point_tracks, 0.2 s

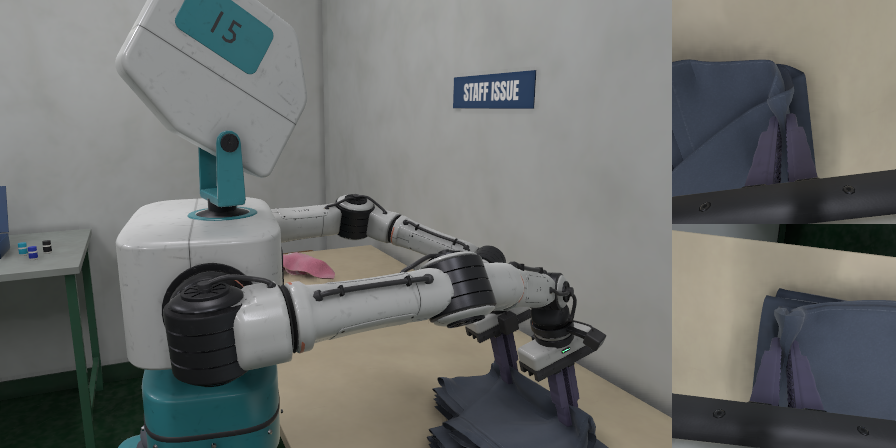R 424 349 1011, 27 92 30, -89 35 -27, 8. L 365 316 1163, 27 92 30, 89 -35 27, 7. Base. Camera 1441, -2 -98 -21
0: (557.5, 358.8, 0.975)
1: (573.6, 410.8, 1.015)
2: (561.5, 417.8, 1.007)
10: (498.3, 324.5, 1.127)
11: (514.2, 370.9, 1.167)
12: (503.6, 376.5, 1.159)
base: (0.000, 0.000, 0.000)

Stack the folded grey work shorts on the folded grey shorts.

0: (559.1, 358.5, 0.976)
1: (584.2, 404.7, 1.021)
2: (555.2, 421.9, 1.003)
10: (499.2, 324.2, 1.129)
11: (523.3, 366.0, 1.174)
12: (497.4, 380.1, 1.156)
base: (0.000, 0.000, 0.001)
